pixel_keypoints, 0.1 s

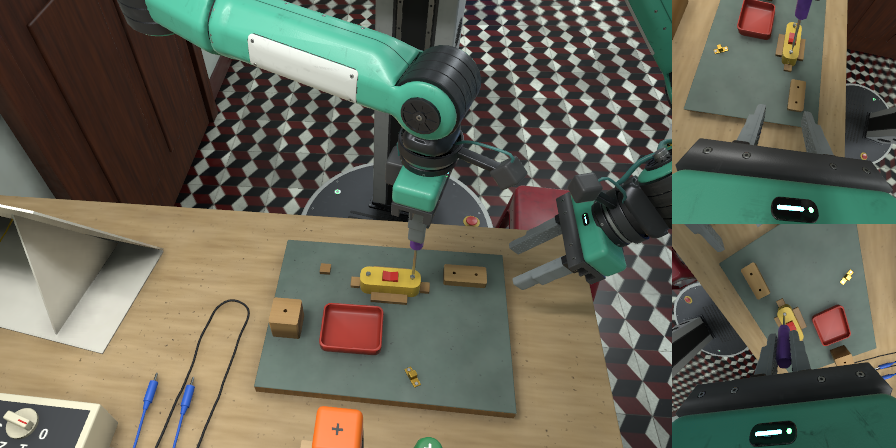R 108 3 693, 4 64 77, -39 72 -57, 16. L 250 52 723, -62 44 65, 12 -76 63, 48. Camera 700, -4 -64 -77

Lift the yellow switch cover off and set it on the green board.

R591400502588496492577508511 L769498500
